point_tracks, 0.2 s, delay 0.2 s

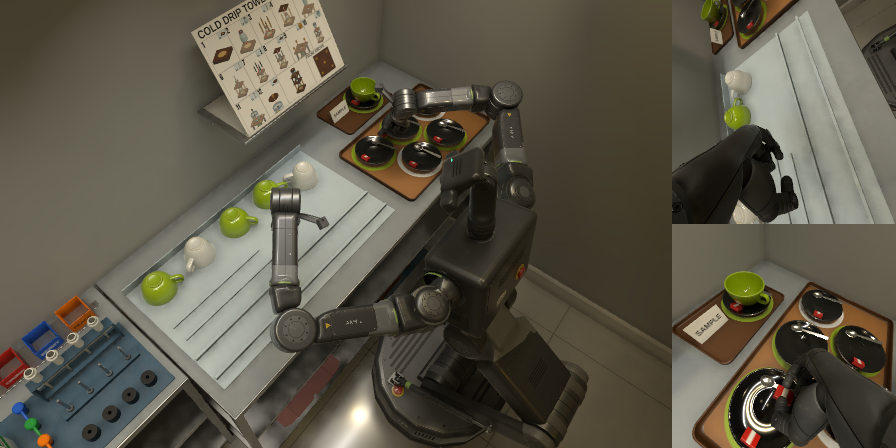R 163 -318 1693, -47 58 67, 49 -46 74, 5, tips 18 31 107, 18 60 109, 6 43 69, -10 41 61, -22 40 55. L -148 63 1339, -32 81 50, -21 45 -87, 13, tips 17 -27 107, 17 -67 108, 6 -43 74, -10 -40 66, -21 -39 60. Base. Camera 1284, 0 -58 -81
0: (400.1, 107.5, 1.612)
1: (379.6, 133.8, 1.683)
2: (382.6, 131.5, 1.702)
3: (0.018, 0.031, 0.107)
4: (0.018, 0.060, 0.109)
5: (0.006, 0.043, 0.069)
6: (-0.010, 0.041, 0.061)
7: (-0.022, 0.040, 0.055)
10: (293.9, 210.2, 1.279)
11: (280.1, 248.5, 1.324)
12: (283.7, 242.6, 1.353)
13: (0.017, -0.027, 0.107)
14: (0.017, -0.067, 0.108)
15: (0.006, -0.043, 0.074)
16: (-0.010, -0.040, 0.066)
17: (-0.021, -0.039, 0.060)
base: (0.000, 0.000, 0.000)

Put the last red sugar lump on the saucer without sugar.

0: (418.3, 93.8, 1.659)
1: (396.5, 120.1, 1.722)
2: (398.4, 118.9, 1.738)
3: (0.018, 0.033, 0.105)
4: (0.018, 0.056, 0.107)
10: (294.1, 210.0, 1.279)
11: (280.3, 248.2, 1.324)
12: (283.9, 242.4, 1.353)
13: (0.017, -0.027, 0.106)
